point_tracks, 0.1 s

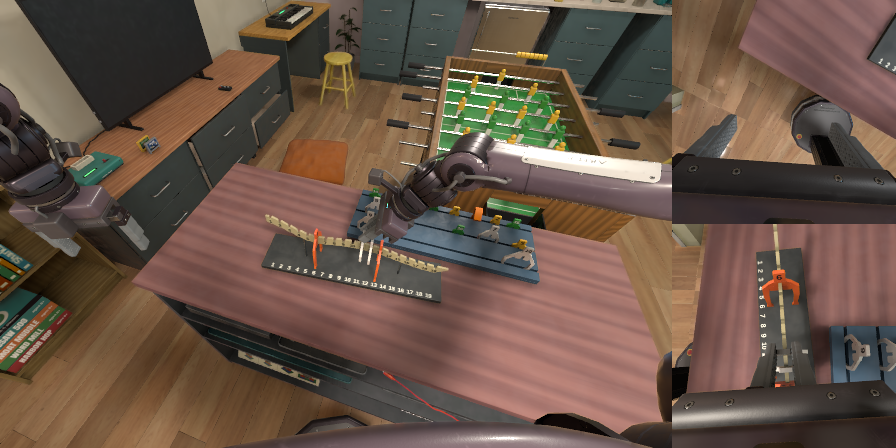R 69 22 654, -52 45 73, 22 -75 62, 17. L -411 38 503, 0 64 77, 99 -9 7, 110. Base. Head -7 50. Camera 676, 0 -64 -77
0: (400.1, 207.2, 0.567)
1: (363.4, 238.6, 0.643)
2: (365.9, 226.4, 0.666)
10: (54.9, 196.3, 0.411)
11: (143.8, 240.9, 0.508)
12: (67.5, 247.6, 0.498)
base: (0.000, 0.000, 0.000)
head: (-0.114, 0.869)

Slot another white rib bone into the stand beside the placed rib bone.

0: (400.0, 209.7, 0.573)
1: (364.3, 237.7, 0.654)
2: (365.6, 231.1, 0.666)
10: (55.3, 196.2, 0.412)
11: (144.0, 240.8, 0.508)
12: (67.8, 247.5, 0.499)
